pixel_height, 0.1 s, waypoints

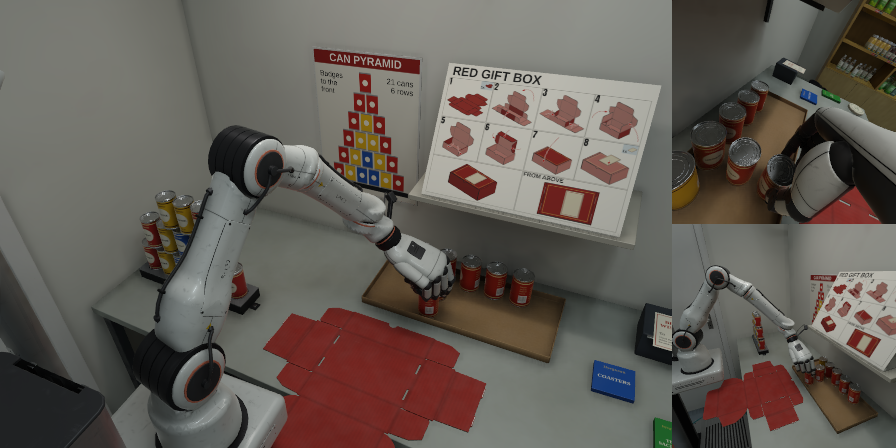R 179 920 993, 12 97 20, 88 -1 -48, 32, tips 21 29 177, 21 104 178, 9 62 105, -14 57 93, -31 55 84. Base. Camera 1011, -4 58 81, 100 6 0

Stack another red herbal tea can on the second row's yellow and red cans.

R428287089501499500480t503534491i504468491m500500493r500500495l502501495 B500500500
